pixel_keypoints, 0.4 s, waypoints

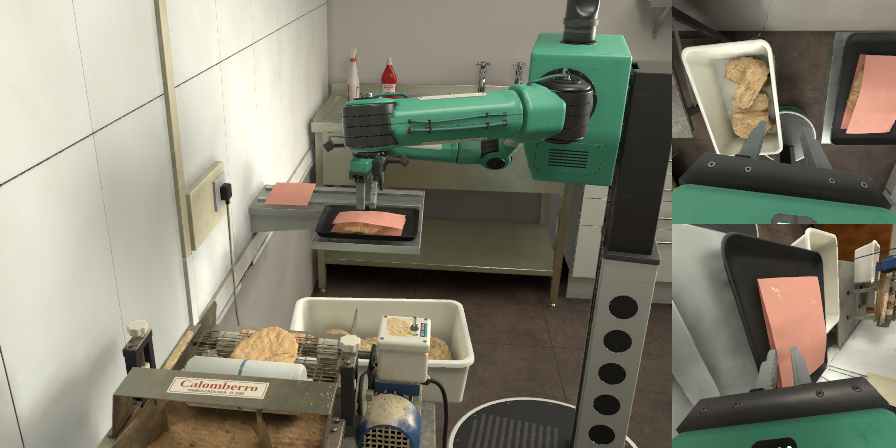R 112 -65 2090, -11 90 -42, -10 -43 -90, 20. L 72 -60 1736, 1 92 39, 32 -37 87, 50. Base. Camera 1680, -1 -92 -39

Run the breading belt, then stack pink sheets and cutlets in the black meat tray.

R538416500 L524434495533488506515513482 B500500500
